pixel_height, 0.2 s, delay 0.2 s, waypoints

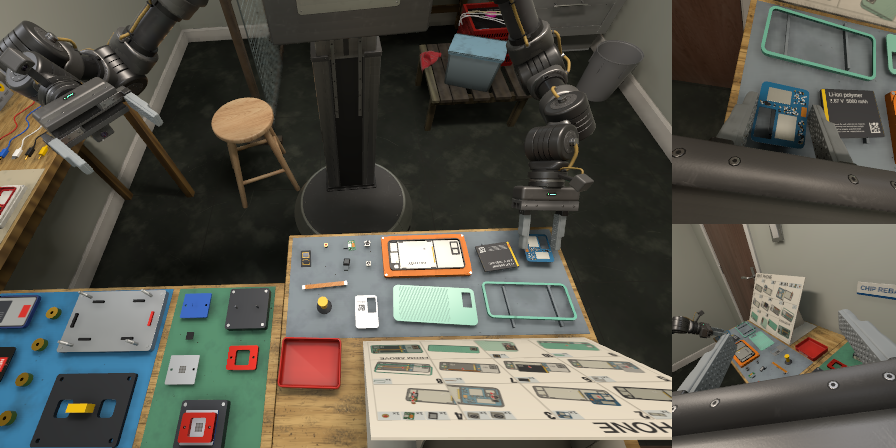R -342 330 359, 79 7 -61, -61 -2 -79, 110. L 394 646 327, -5 65 -76, -100 0 7, 54. Camera 675, -5 85 52, 100 6 0

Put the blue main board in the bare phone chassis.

R119139345 L513239049500499500498
